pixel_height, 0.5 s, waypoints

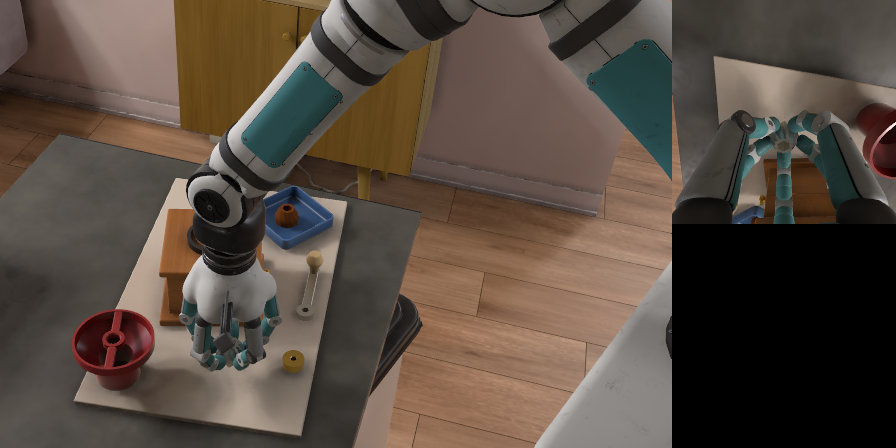R -73 810 712, 0 100 0, -62 0 79, 30, tips 0 -22 147, 21 -7 146, 14 18 146, -14 19 147, -22 -7 146. Camera 868, 5 65 76, 100 -7 0

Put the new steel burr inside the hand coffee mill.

R223260168500532500485t500517491i481507489m485482487r514480486l523507487
